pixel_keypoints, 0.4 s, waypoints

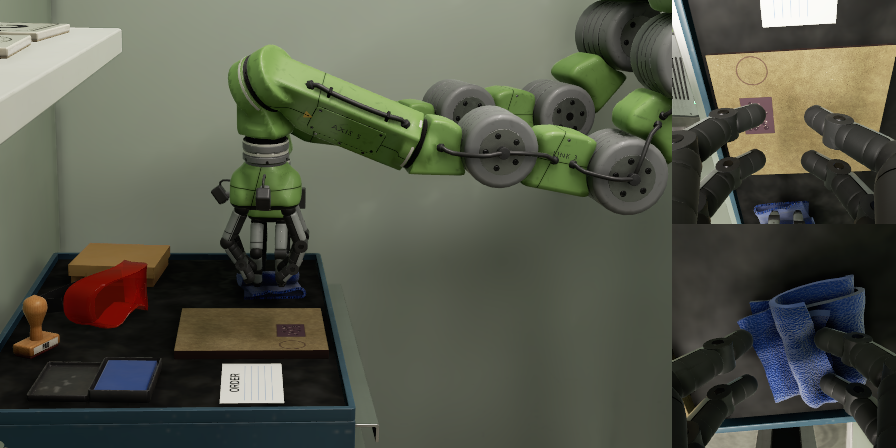R -101 75 1702, -1 97 24, 1 -24 97, 41, tips 19 -29 146, 18 29 146, -18 34 146, -18 -28 146. L -93 60 1462, -2 95 32, -100 -2 0, 26, tips 18 21 146, 18 -21 147, -18 -21 146, -18 21 146. Camera 518, 2 -97 -24

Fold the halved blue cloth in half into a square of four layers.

R434456499433576500436561498t500500500i500500500m500496501r500500500 L430437500415565500445566500t500500500i500500500m500500500r500500500
